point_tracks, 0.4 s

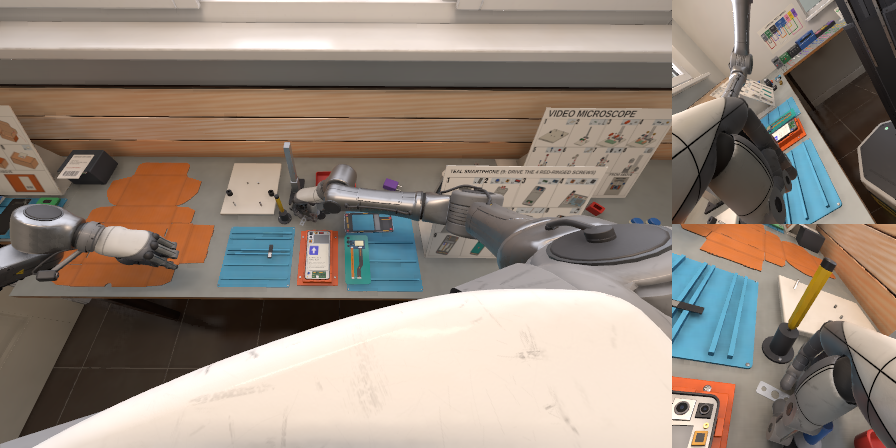R -110 -20 870, -10 63 77, -92 -35 16, 4, tips 17 36 122, 19 66 124, 6 47 81, -11 44 71. L -407 102 613, 31 47 82, -95 15 28, 0, tips 23 -48 87, 19 -51 134, 6 -47 80, -11 -44 71. Base. Head -18 60. Camera 744, 0 -50 -87
0: (304.0, 192.5, 0.778)
1: (306.8, 218.4, 0.868)
2: (300.7, 216.1, 0.872)
3: (0.017, 0.036, 0.122)
4: (0.019, 0.066, 0.124)
5: (0.006, 0.047, 0.081)
6: (-0.011, 0.044, 0.071)
10: (121.7, 244.5, 0.514)
11: (168.0, 264.4, 0.616)
12: (174.2, 263.6, 0.610)
13: (0.023, -0.048, 0.087)
14: (0.019, -0.051, 0.134)
15: (0.006, -0.047, 0.080)
16: (-0.011, -0.044, 0.071)
base: (0.000, 0.000, 0.000)
head: (-0.315, 1.046)

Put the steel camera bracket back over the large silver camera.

0: (304.0, 192.8, 0.779)
1: (306.4, 218.5, 0.869)
2: (301.2, 216.5, 0.872)
3: (0.019, 0.042, 0.122)
4: (0.020, 0.059, 0.124)
10: (121.7, 244.4, 0.515)
11: (168.0, 264.3, 0.616)
12: (174.2, 263.5, 0.611)
14: (0.019, -0.052, 0.134)
head: (-0.313, 1.046)
